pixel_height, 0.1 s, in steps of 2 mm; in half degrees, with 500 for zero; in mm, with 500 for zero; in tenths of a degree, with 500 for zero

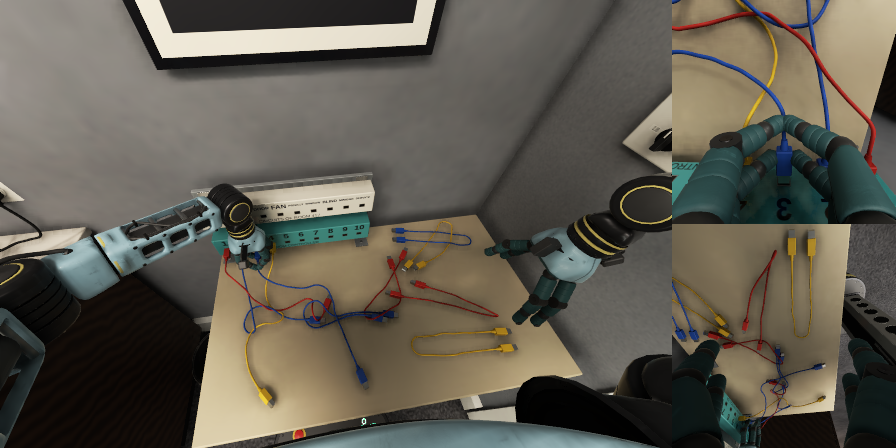R 326 429 211, -26 97 0, -2 0 -100, 112, tips 18 -66 131, 19 66 131, -19 66 131, -19 -66 131. L -214 590 357, 0 100 1, -99 0 -17, 0, tips 19 4 131, 19 -5 132, -19 -12 130, -19 13 130. Base. Camera 1449, 0 77 63, 100 0 0

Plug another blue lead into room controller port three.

R512281510t500500500i500500500m500500500r500500500 L256257430500500500500t500473482i500539468m500538473r500463474 B500500500
